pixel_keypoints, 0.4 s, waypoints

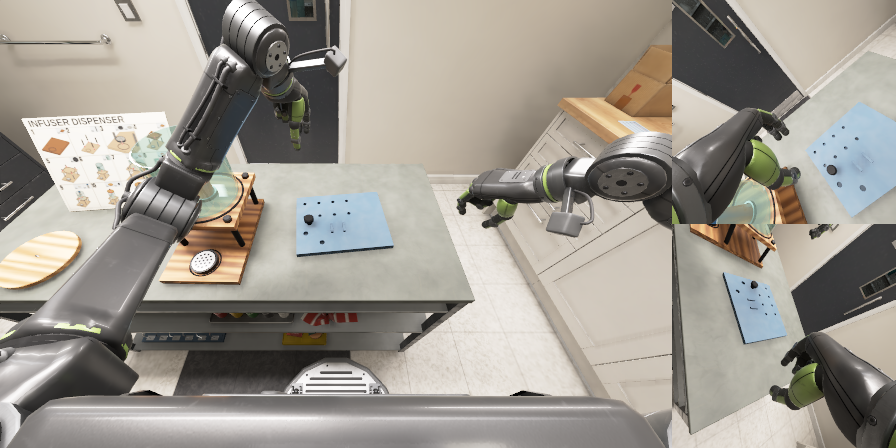R 295 -16 477, 12 51 85, -71 -56 44, 22, tips 15 22 124, 15 72 126, 7 44 74, -10 40 66, -22 39 60. L -82 -201 510, -1 62 79, -7 78 -62, 54, tips 15 -13 124, 24 -81 126, 6 -81 125, -10 -40 66, -21 -39 59. Base. Head 0 52. Camera 603, 0 -62 -78

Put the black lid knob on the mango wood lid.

R666429501649496498627478504t500500500i500500500m500500500r500500500l500500500 L463387739465459703471430694t500500500i500500500m500500500r500500500l501501500 B500500500 E500500
